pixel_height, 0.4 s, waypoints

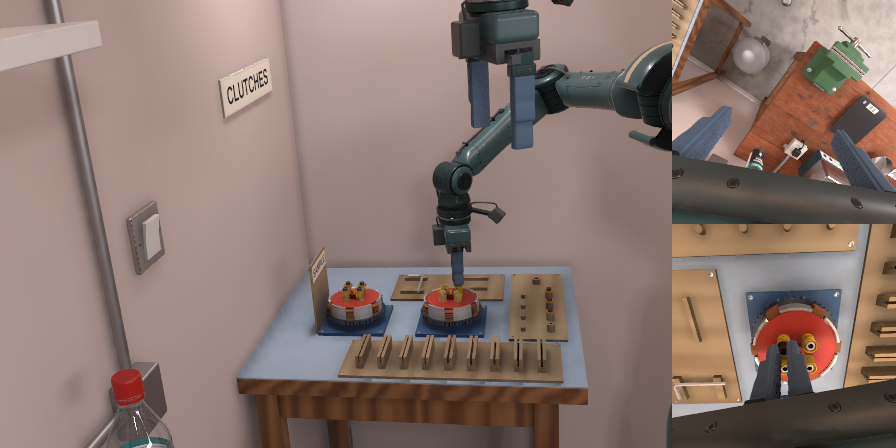R 188 635 1514, 0 100 0, -2 0 -100, 9. L 159 187 850, 0 100 0, 18 0 -98, 110. Base. Camera 724, -3 31 95, 100 9 0

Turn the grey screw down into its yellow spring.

R457277087500610500491 L499125537
